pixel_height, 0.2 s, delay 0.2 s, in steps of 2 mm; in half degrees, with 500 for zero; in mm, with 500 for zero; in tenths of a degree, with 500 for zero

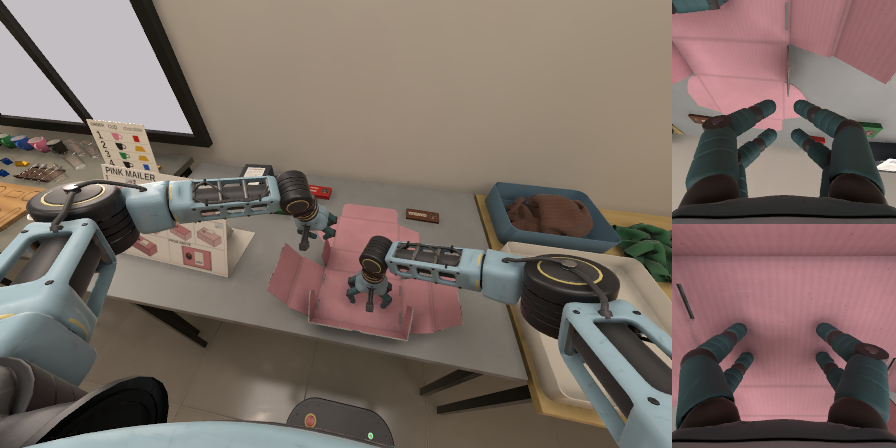R 95 667 300, 0 100 0, -99 0 17, 72, tips 19 -46 131, 19 42 131, -19 46 131, -19 -45 131. L -43 516 430, 18 93 33, -98 13 18, 17, tips 19 17 129, 19 -16 129, -19 -16 129, -19 16 129. Base. Camera 1484, 0 75 66, 100 0 0

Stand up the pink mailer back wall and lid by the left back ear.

R367297403500500500507t500499500i500506500m500501500r500497500 L323231464506499504512t500505502i500493502m500493502r500506502 B500500500
